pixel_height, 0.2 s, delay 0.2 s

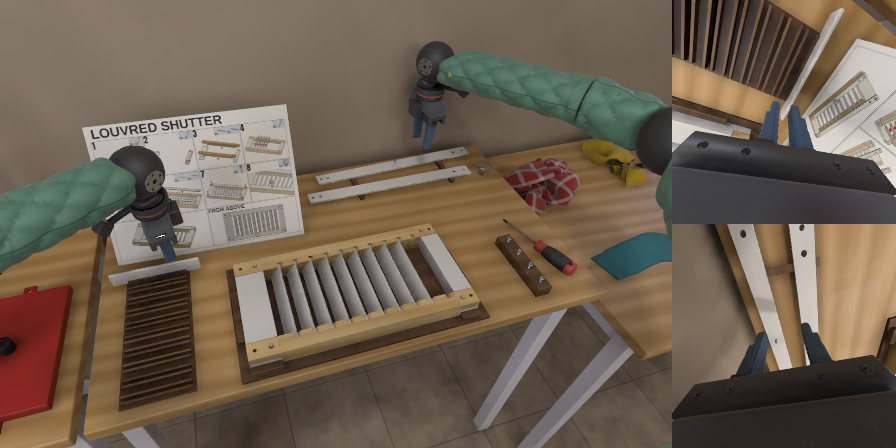R 231 627 966, 0 100 -1, 32 0 -95, 47. L -333 638 574, -3 100 7, -47 -7 88, 14. Base. Camera 736, 0 70 72, 100 -1 0

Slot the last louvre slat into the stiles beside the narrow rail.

R421138108500500500500 L132251092493521497500
